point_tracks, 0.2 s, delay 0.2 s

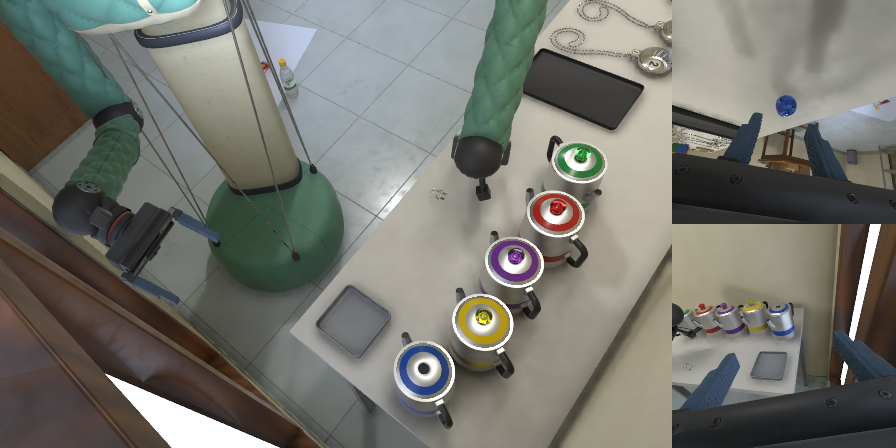R -233 68 823, 89 44 -7, -43 80 -42, 110. L 323 -172 1118, 30 -22 93, -95 -16 27, 50. Camera 981, -16 -49 -86
0: (127.5, 231.8, 0.832)
1: (212.8, 232.4, 0.851)
2: (168.7, 299.3, 0.795)
10: (479.4, 149.7, 1.007)
11: (465.3, 143.1, 1.128)
12: (498.1, 146.9, 1.109)

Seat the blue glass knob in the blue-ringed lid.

0: (127.7, 231.9, 0.832)
1: (213.0, 232.5, 0.851)
2: (168.8, 299.3, 0.795)
10: (479.0, 154.9, 1.041)
11: (466.2, 148.1, 1.162)
12: (496.2, 151.7, 1.144)
